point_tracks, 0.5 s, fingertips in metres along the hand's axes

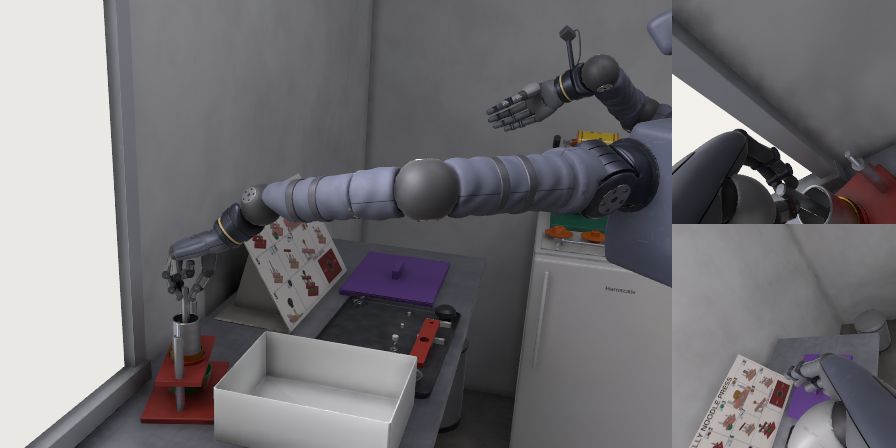R 350 -248 1536, -93 35 4, 5 1 100, 96, tips 15 -12 123, 21 106 124, 4 106 125, -13 107 122, -28 104 102. L -268 122 1271, -22 95 24, 97 24 -6, 5, tips 15 -37 124, 23 -57 125, 7 -56 126, -10 -43 55, -22 -42 51. Base. Camera 711, 4 -95 -30
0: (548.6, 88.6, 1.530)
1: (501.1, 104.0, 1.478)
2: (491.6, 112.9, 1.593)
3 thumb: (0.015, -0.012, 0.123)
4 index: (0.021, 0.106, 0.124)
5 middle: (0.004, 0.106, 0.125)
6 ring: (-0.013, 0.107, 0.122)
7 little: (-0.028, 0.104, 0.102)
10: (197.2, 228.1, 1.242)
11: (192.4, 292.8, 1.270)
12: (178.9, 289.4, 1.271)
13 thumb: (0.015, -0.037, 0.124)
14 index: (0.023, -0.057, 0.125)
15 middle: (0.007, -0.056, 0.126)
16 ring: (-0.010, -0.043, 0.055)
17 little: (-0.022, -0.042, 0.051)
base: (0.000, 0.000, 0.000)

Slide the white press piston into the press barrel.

0: (548.4, 88.7, 1.530)
1: (501.0, 104.0, 1.478)
2: (491.4, 112.9, 1.593)
10: (196.9, 228.8, 1.242)
11: (193.5, 293.9, 1.270)
12: (177.4, 289.8, 1.272)
13 thumb: (0.015, -0.033, 0.125)
14 index: (0.024, -0.061, 0.125)
15 middle: (0.006, -0.059, 0.126)
16 ring: (-0.010, -0.043, 0.056)
17 little: (-0.021, -0.041, 0.051)
